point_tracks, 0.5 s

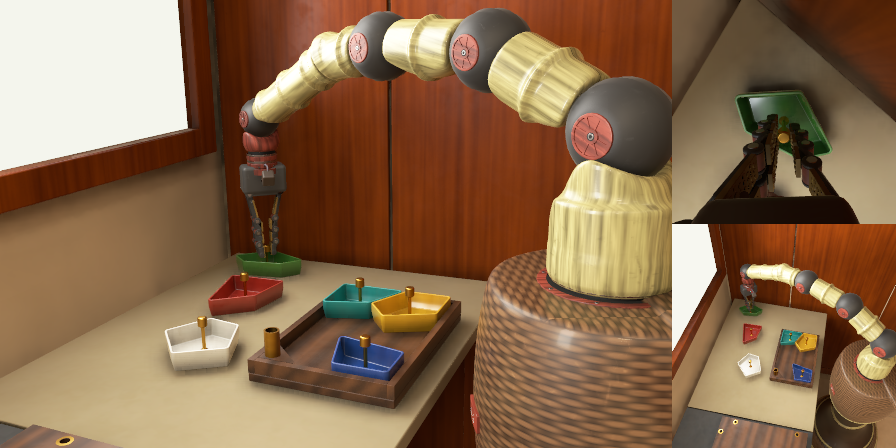R -150 48 1601, 2 97 26, 96 -9 26, 14. Base. Camera 517, -3 -97 -26
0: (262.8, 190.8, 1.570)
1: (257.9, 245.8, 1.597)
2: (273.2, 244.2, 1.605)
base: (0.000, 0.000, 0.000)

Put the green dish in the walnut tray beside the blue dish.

0: (264.2, 169.1, 1.515)
1: (261.9, 225.9, 1.544)
2: (271.7, 225.3, 1.547)
